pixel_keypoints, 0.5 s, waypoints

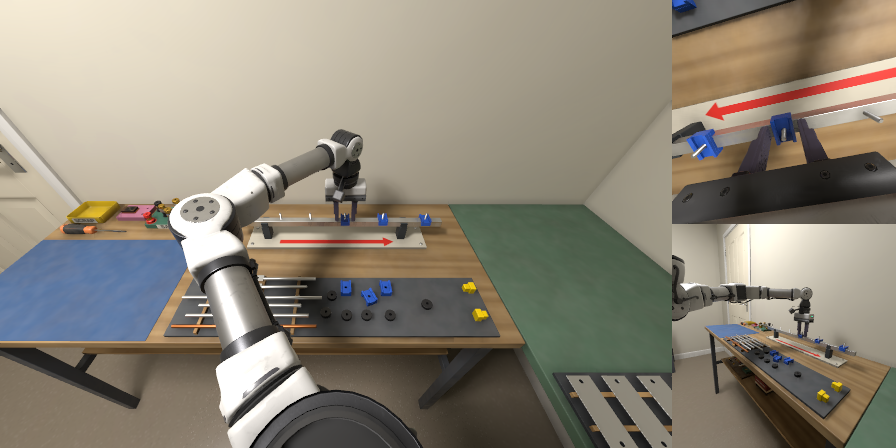R 27 -23 737, 1 74 67, -100 1 1, 38. Base. Head 0 42. Camera 1368, 0 -74 -67

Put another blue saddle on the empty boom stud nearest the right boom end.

R518428409
